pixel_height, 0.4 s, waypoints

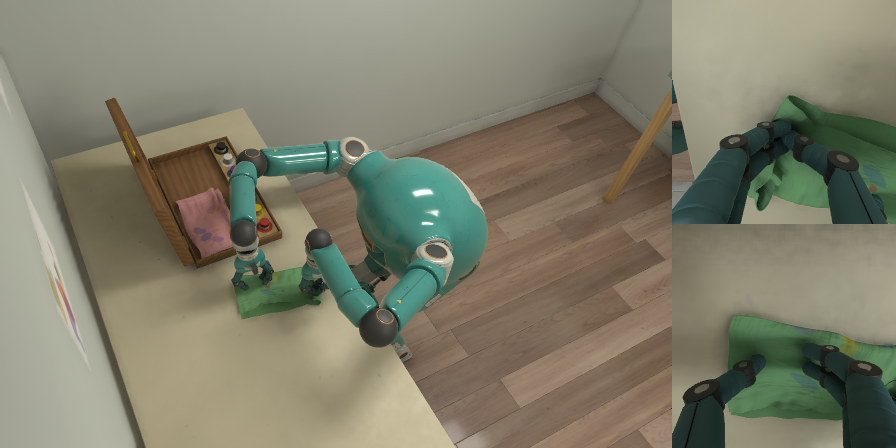R -125 1534 995, 9 100 0, 88 -8 48, 39, tips 0 -29 145, 12 28 146, -12 28 146. L 54 1535 979, 0 100 -1, -89 0 -46, 0, tips 0 6 144, 12 -1 146, -12 0 145. Base. Camera 1554, 6 78 62, 100 -8 0

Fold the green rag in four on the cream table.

R254277042500501500492t500506499i500496499m500496499 L314285038500500499500t500497498i500500499m500500500 B500500500
